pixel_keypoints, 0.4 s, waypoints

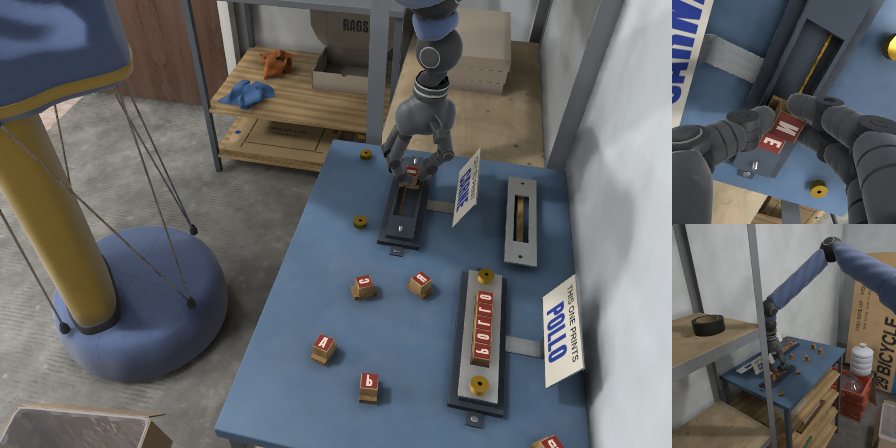R 154 -102 1095, -6 70 71, -99 7 -15, 13, tips 0 -19 176, 15 12 175, -15 22 179. Base. Camera 761, -1 -71 -70

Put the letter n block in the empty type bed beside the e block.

R586349502581423501571424503t500508497i500499500m500487496 B500500500
